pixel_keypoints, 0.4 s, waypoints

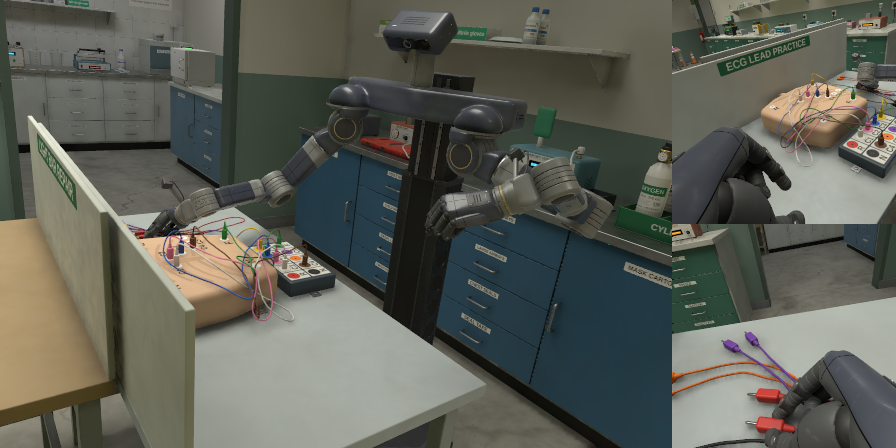R -548 32 1512, -75 66 4, -24 -33 91, 1, tips 15 34 124, 17 56 126, 7 44 67, -10 40 60, -21 40 54. L 206 16 1033, -34 62 70, 94 23 25, 11, tips 15 -28 125, 15 -65 126, 7 -43 74, -10 -41 66, -21 -39 60. Base. Camera 590, 10 -94 -33

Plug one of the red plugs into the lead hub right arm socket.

R347469498316511501317509496t503527489i504473487m500501496r499502496l500501497 L633451500609514501593508499t500499500i500500500m500500500r500500500l499500500 B500500500
